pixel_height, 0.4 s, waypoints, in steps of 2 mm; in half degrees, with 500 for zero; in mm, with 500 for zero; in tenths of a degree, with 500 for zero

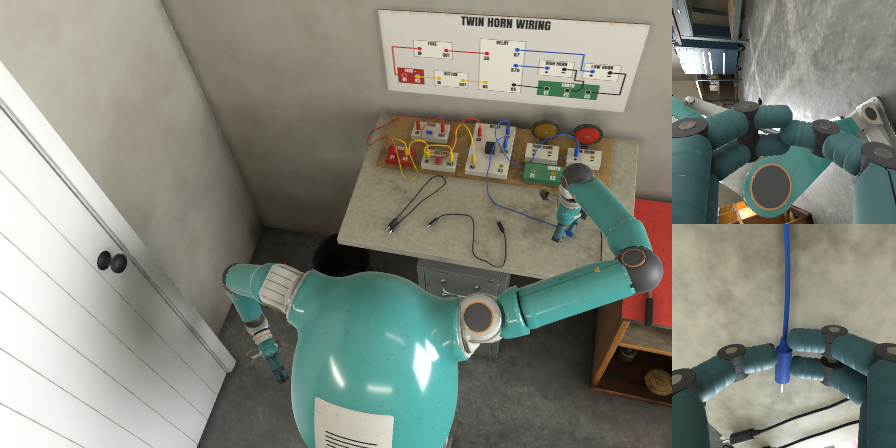R 379 1463 913, 1 100 -1, 62 1 79, 6, tips 0 -13 129, 12 10 130, -12 11 131. L -477 1885 702, 40 38 -83, -21 92 32, 0, tips 0 6 129, 12 -3 130, -12 -3 130. Base. Camera 2340, -13 82 56, 99 16 0

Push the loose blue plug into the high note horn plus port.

R565214473509503509494t500506497i500495498m500494497 L284381228i500500500m500500500 B500500500
